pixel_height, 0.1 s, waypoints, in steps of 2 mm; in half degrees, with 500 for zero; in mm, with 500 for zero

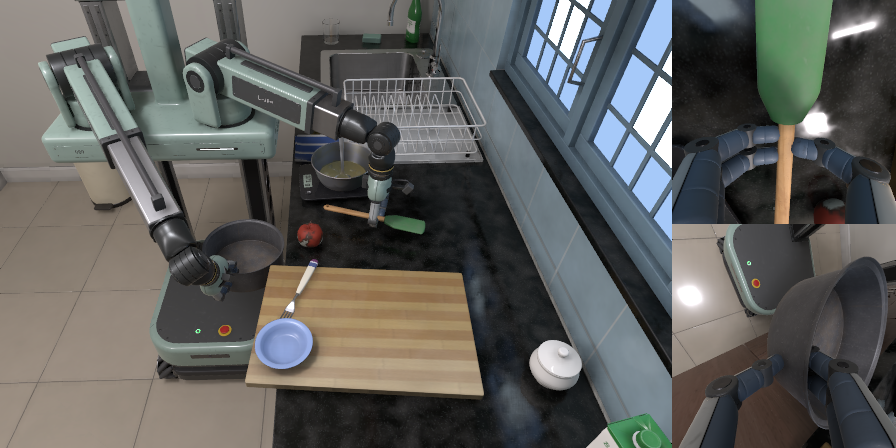R -271 878 724, 8 84 54, 20 -54 82, 0, tips 0 -8 144, 12 9 146, -12 8 146. L 99 813 877, -2 100 -2, -26 -3 -96, 9, tips 0 15 128, 12 -11 130, -12 -11 130. Camera 1689, 0 69 73, 100 1 0

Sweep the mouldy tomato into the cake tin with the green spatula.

R228280405500500500500t500520490i500472481m500475486 L386227442497554503491t500483490i500516490m500516491
